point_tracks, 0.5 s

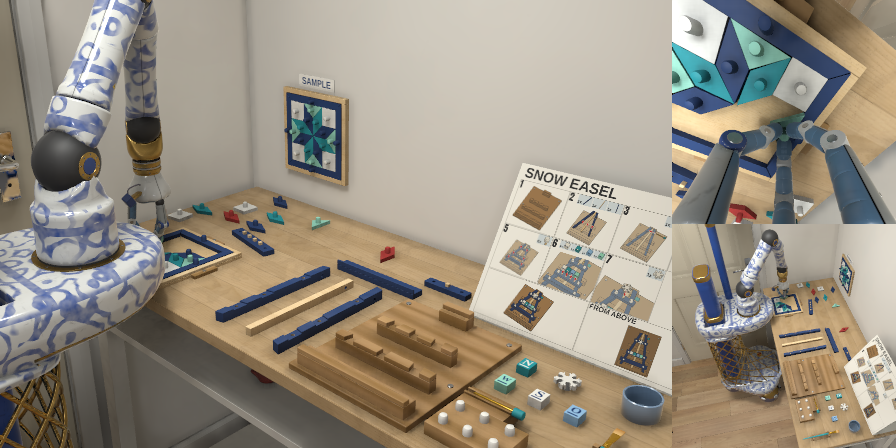R -406 25 1702, 0 93 38, -71 -27 65, 8, tips 0 -11 146, 10 6 146, -11 7 146. Base. Camera 696, 0 -93 -37
0: (147.7, 183.4, 1.657)
1: (156.2, 236.1, 1.693)
2: (149.3, 232.7, 1.711)
3: (0.000, -0.011, 0.146)
4: (0.010, 0.006, 0.146)
5: (-0.011, 0.007, 0.146)
base: (0.000, 0.000, 0.000)

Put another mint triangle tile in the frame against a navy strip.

0: (148.1, 186.3, 1.661)
1: (155.5, 238.4, 1.699)
2: (150.6, 235.8, 1.712)
3: (0.000, -0.005, 0.144)
4: (0.002, 0.001, 0.142)
5: (-0.003, 0.002, 0.142)
